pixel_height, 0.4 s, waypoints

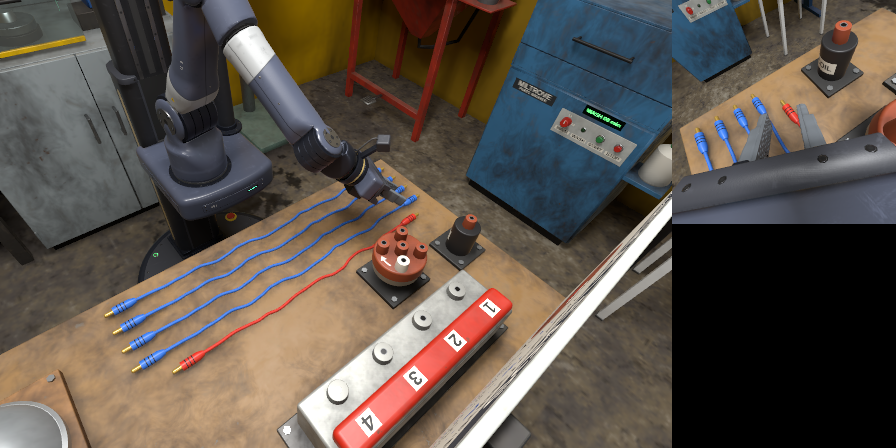R 169 567 603, 77 62 18, 30 -10 -95, 34. Base. Camera 661, 5 74 67, 100 -7 0

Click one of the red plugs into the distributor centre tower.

R396195087515502497500 B500500500
